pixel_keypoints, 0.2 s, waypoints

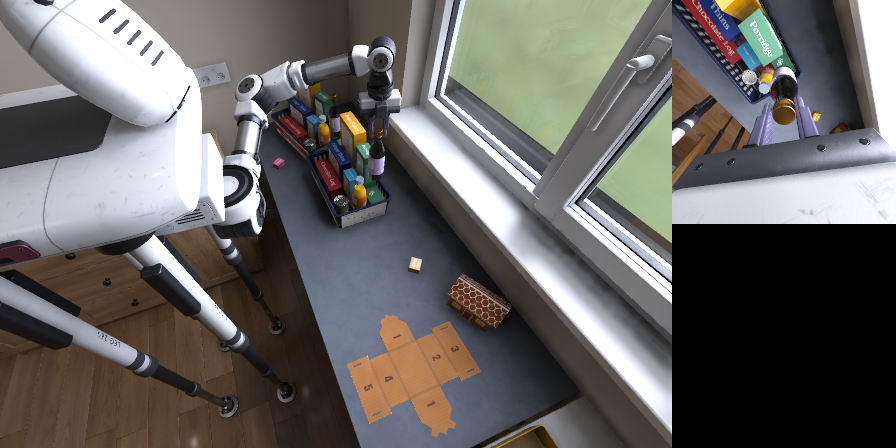R 127 -278 934, 7 63 78, 100 -9 -1, 28. Base. Camera 921, -6 -62 -78

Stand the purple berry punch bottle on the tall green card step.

R542335553535386548547385548 B499500500
